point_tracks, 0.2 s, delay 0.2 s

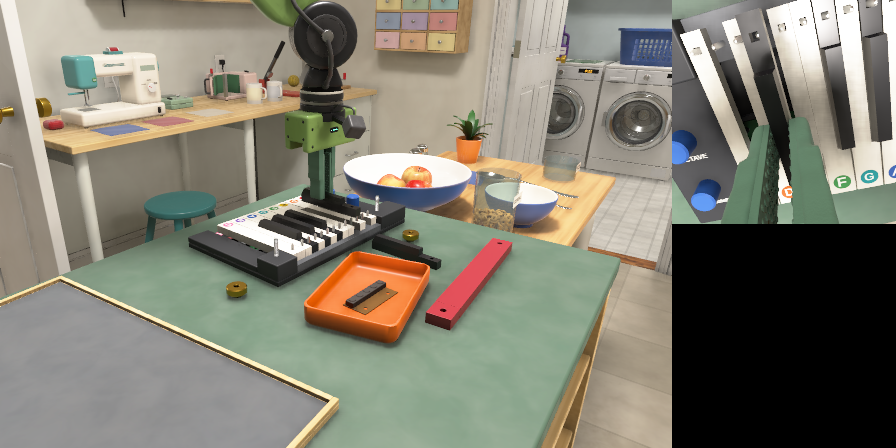R -22 -39 798, -1 93 37, -64 28 -72, 10. Camera 1158, 1 -93 -37
0: (320.7, 121.8, 0.754)
1: (327.0, 196.1, 0.809)
2: (314.4, 200.7, 0.788)

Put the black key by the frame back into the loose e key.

0: (320.7, 124.8, 0.756)
1: (325.0, 199.5, 0.807)
2: (316.5, 202.7, 0.793)
